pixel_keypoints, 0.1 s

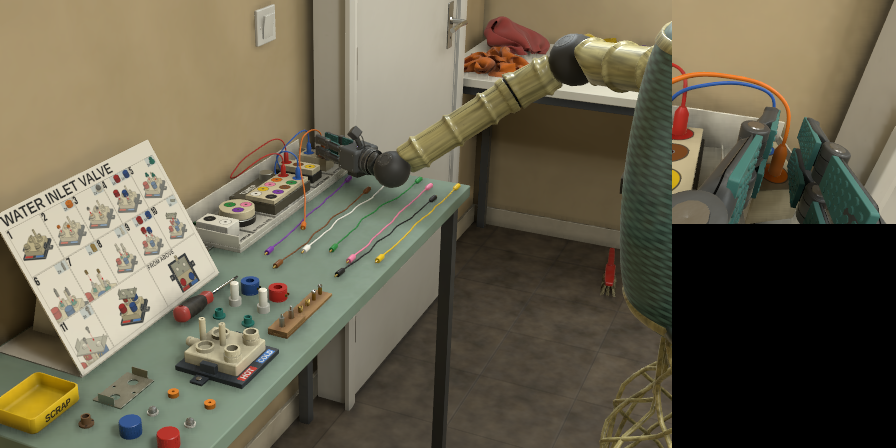R -24 -199 2469, -68 -31 67, 74 -28 62, 20. Base. Camera 906, 0 -91 -41

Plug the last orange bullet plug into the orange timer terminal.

R522399500482383499496377501 B500500500
